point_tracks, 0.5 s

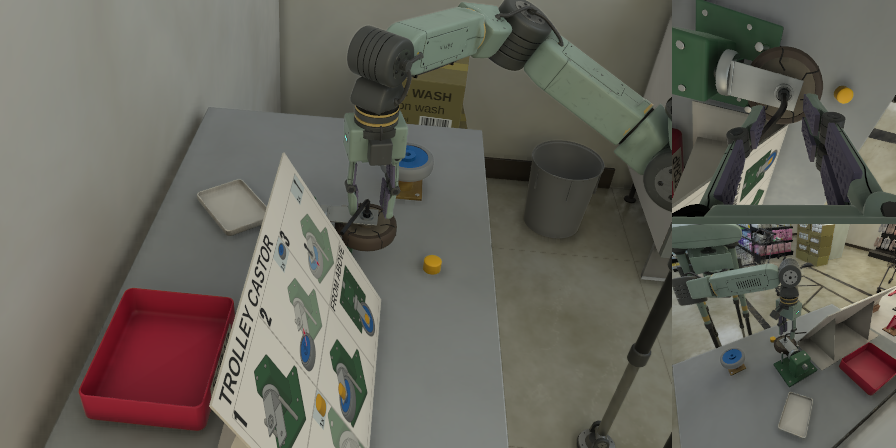R 53 -34 1143, -3 78 63, 99 -8 14, 39. Base. Camera 1653, 3 -77 -63
0: (373.9, 135.1, 1.068)
1: (350.4, 202.4, 1.139)
2: (387.8, 199.6, 1.147)
base: (0.000, 0.000, 0.000)

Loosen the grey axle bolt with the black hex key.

0: (382.4, 131.0, 1.077)
1: (375.9, 200.3, 1.145)
2: (378.3, 192.9, 1.160)
